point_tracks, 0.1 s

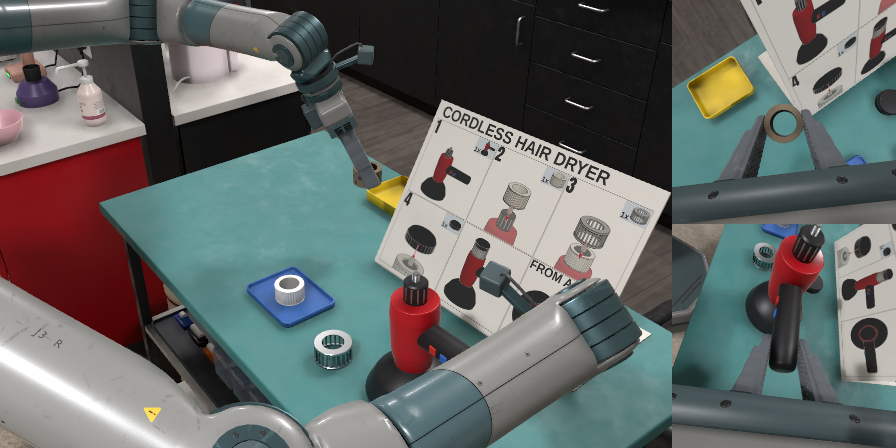R 174 181 924, -21 35 92, 79 -49 37, 34. L 52 -87 1296, 42 73 54, 18 51 -84, 48. Base. Camera 770, -3 -85 -53
0: (521.8, 353.9, 0.814)
1: (462.7, 385.4, 0.914)
2: (494.9, 360.3, 0.934)
10: (336.1, 114.3, 1.231)
11: (370.4, 180.8, 1.267)
12: (361.7, 162.5, 1.324)
base: (0.000, 0.000, 0.000)

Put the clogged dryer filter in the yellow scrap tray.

0: (521.5, 353.7, 0.814)
1: (465.7, 382.9, 0.916)
2: (491.9, 362.5, 0.932)
10: (342.7, 113.4, 1.299)
11: (375.7, 173.6, 1.343)
12: (365.7, 159.3, 1.391)
